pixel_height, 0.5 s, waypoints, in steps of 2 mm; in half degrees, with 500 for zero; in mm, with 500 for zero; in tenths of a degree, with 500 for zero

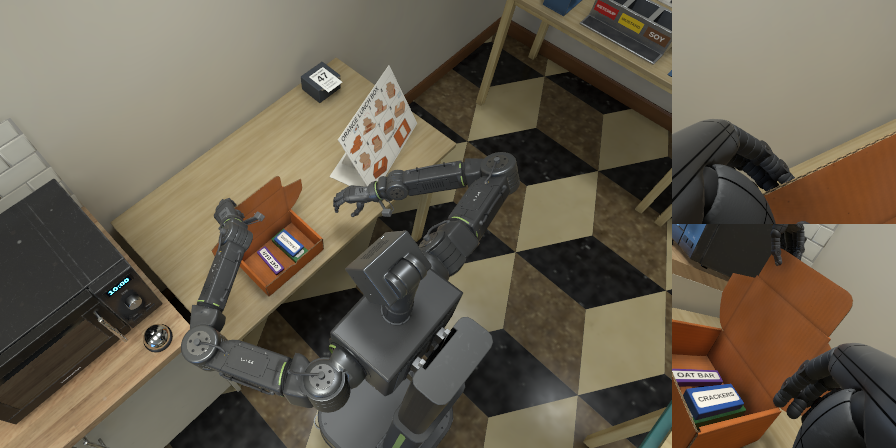R -1 1455 851, -36 92 -11, -92 -34 18, 40, tips 12 13 105, 18 66 105, 3 66 105, -10 66 102, -23 67 92. L -321 1361 803, 13 87 47, 67 27 -69, 25, tips 13 -22 104, 17 -59 105, 3 -60 105, -11 -58 102, -24 -61 92. Base. Camera 2437, -2 87 48, 100 2 0

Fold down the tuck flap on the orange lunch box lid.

R344211491500500500501t500500500r500500500l500500500 L237210537500500500484t500493501i500511500m500509500r500510500l500511500 B500500500
